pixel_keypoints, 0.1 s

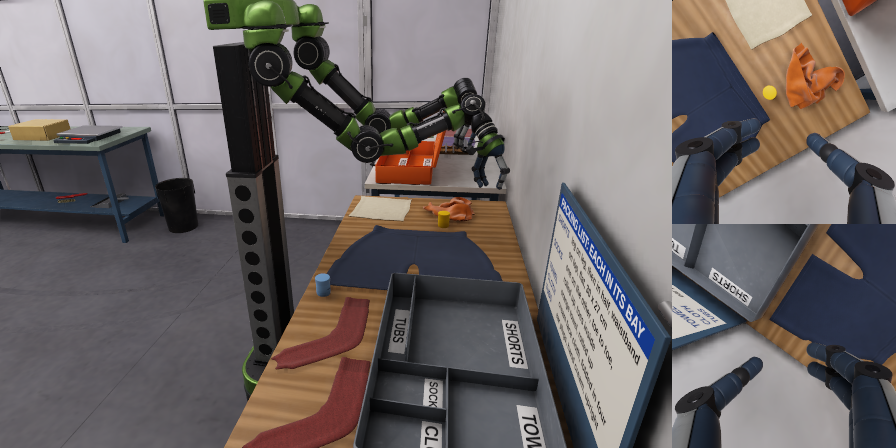R 482 -127 1350, 12 95 28, -44 -20 87, 47, tips 0 -32 145, 12 33 146, -12 33 146. L 527 -324 1771, -3 86 52, 76 -31 57, 50, tips 0 33 145, 12 -34 146, -12 -34 146. Base. Camera 849, -5 -90 -42

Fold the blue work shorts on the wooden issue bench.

R658384488668445493646439494t500496501i500503501m500503501 L633340485635381484620387485t500504500i500498500m500498500 B500500500
